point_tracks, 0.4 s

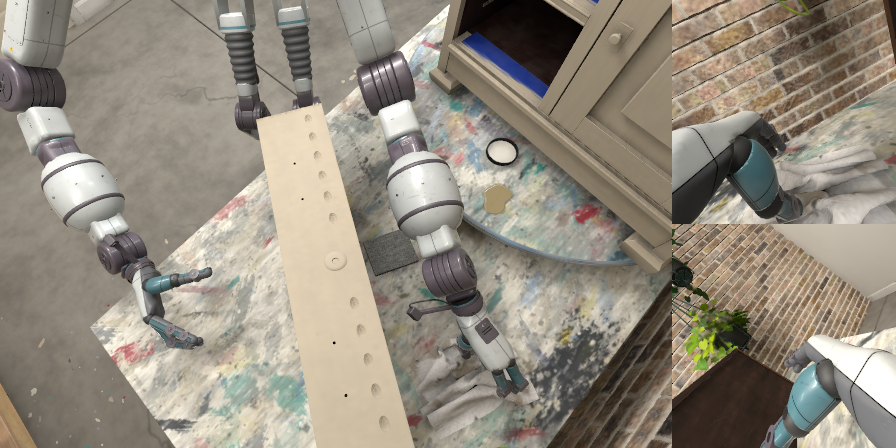R -294 174 842, 99 3 -12, -7 93 -36, 119, tips 21 -14 152, 30 130 154, 6 130 155. L 318 313 846, 22 66 71, -57 -51 65, 80, tips 21 -8 153, 30 -109 155, 6 -108 154. Camera 1003, -10 -38 -92
0: (144.7, 301.7, 0.857)
1: (203.4, 272.9, 0.867)
2: (190.6, 338.4, 0.817)
3: (0.021, -0.014, 0.152)
4: (0.030, 0.130, 0.154)
5: (0.006, 0.130, 0.155)
10: (486.6, 344.0, 0.761)
11: (465.2, 352.1, 0.879)
12: (503.2, 387.1, 0.814)
13: (0.021, -0.008, 0.153)
14: (0.030, -0.109, 0.155)
15: (0.006, -0.108, 0.154)

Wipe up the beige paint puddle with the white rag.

0: (144.8, 301.5, 0.857)
1: (203.4, 272.7, 0.867)
2: (190.6, 338.2, 0.817)
10: (485.9, 344.6, 0.762)
11: (464.7, 352.9, 0.880)
12: (502.7, 387.8, 0.815)
13: (0.022, -0.008, 0.153)
14: (0.030, -0.108, 0.155)
15: (0.006, -0.109, 0.154)
